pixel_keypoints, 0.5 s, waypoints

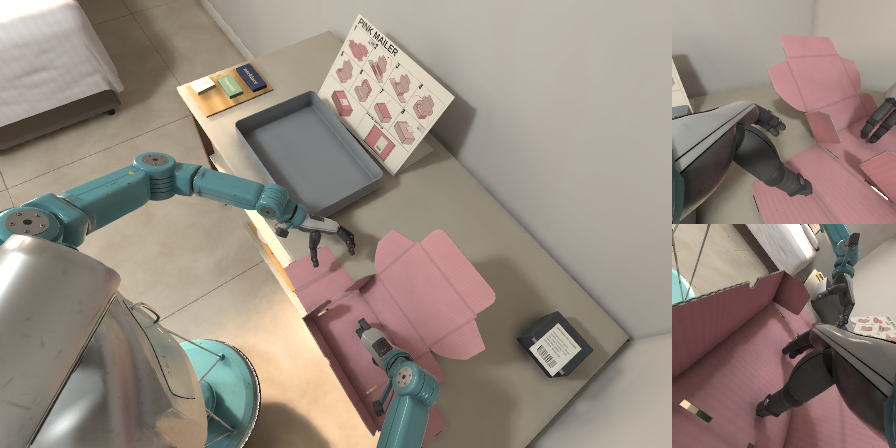R 91 312 912, 3 38 92, -54 -77 33, 86, tips 15 -1 125, 21 97 126, 4 101 126. L -7 87 971, 25 87 42, -94 32 -12, 86, tips 15 3 124, 21 -97 125, 4 -97 125. Base. Camera 1767, 9 -45 -89

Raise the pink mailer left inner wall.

R537681520547716517522657519t499500500i500498500m500497500 L452487497448546531488532495t500509499i500492499m500490500 B500500500
